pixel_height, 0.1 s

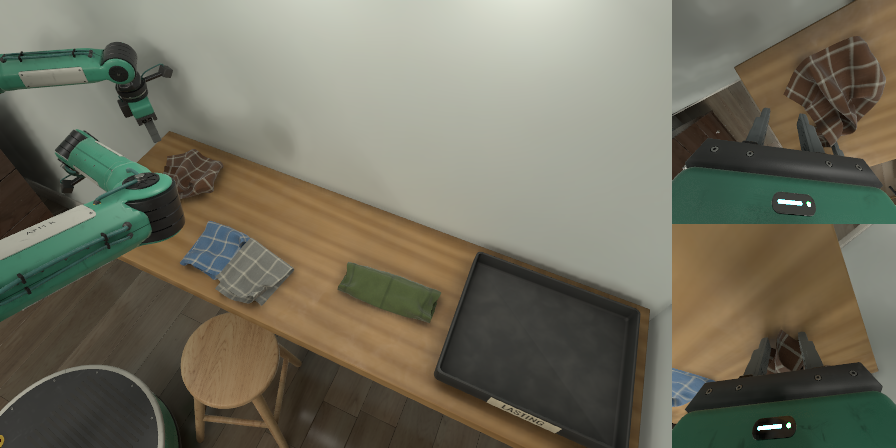R -505 910 766, 26 95 19, -59 0 80, 42. L -478 828 916, 4 100 2, 48 0 -88, 41. Base. Camera 927, 0 80 60, 100 0 0

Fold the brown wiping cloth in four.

R138195017500500500488 L152131099 B500500500
